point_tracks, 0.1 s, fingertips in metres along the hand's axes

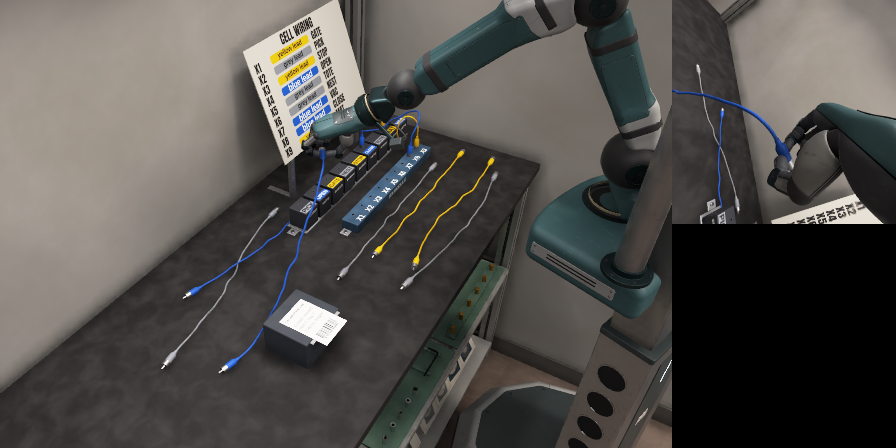R -33 -141 1307, -29 53 79, -95 -8 -30, 1, tips 18 34 106, 19 57 107, 6 45 63. Base. Camera 1027, 0 -77 -63
0: (336.2, 117.3, 1.212)
1: (324.2, 156.2, 1.310)
2: (314.4, 155.0, 1.304)
3 thumb: (0.018, 0.034, 0.106)
4 index: (0.019, 0.057, 0.107)
5 middle: (0.006, 0.045, 0.063)
base: (0.000, 0.000, 0.000)

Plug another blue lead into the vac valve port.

0: (334.1, 84.3, 1.172)
1: (320.0, 132.3, 1.260)
2: (310.5, 129.7, 1.256)
3 thumb: (0.020, 0.051, 0.097)
4 index: (0.022, 0.042, 0.098)
